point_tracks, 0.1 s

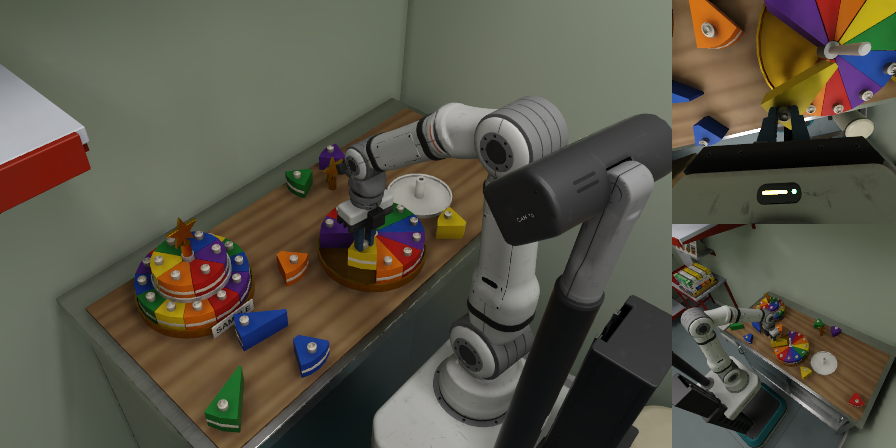R 60 39 1274, 0 73 68, 80 -41 43, 18. Base. Camera 1941, 0 -73 -68
0: (365.0, 198.8, 1.192)
1: (356.1, 245.0, 1.266)
2: (369.9, 237.6, 1.282)
base: (0.000, 0.000, 0.000)

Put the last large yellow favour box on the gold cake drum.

0: (364.7, 199.5, 1.193)
1: (356.4, 245.3, 1.268)
2: (369.1, 238.5, 1.283)
